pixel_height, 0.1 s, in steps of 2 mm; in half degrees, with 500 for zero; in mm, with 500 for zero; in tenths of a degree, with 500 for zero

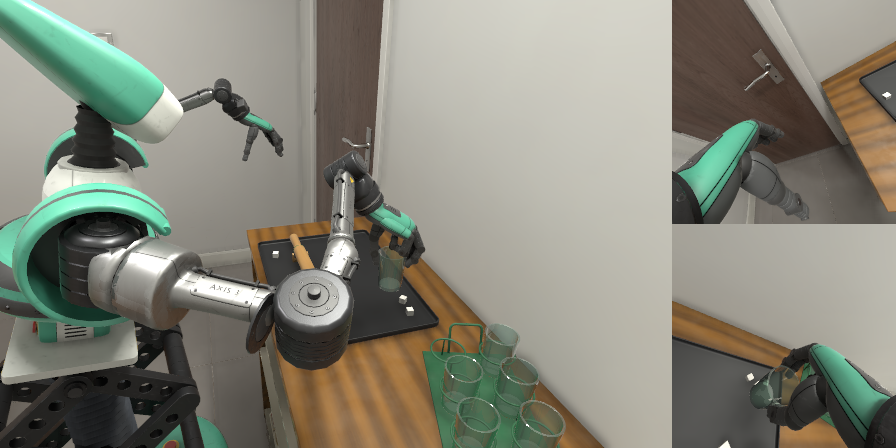R 128 431 726, 1 100 0, 100 -1 -1, 49, tips 15 13 124, 24 78 125, 6 76 125, -10 42 56, -22 41 51. L -219 364 1233, 0 100 0, -85 0 -53, 96, tips 15 12 123, 21 -104 125, 4 -107 126, -13 -107 122, -28 -103 103. Base. Camera 1387, 1 44 90, 100 -2 0

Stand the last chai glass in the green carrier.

R408267482499513500485t501514498i499492499m500493499r500500500l500500501 L262154511t500499500i500498500m500500500r500501500l500498499 B500500500
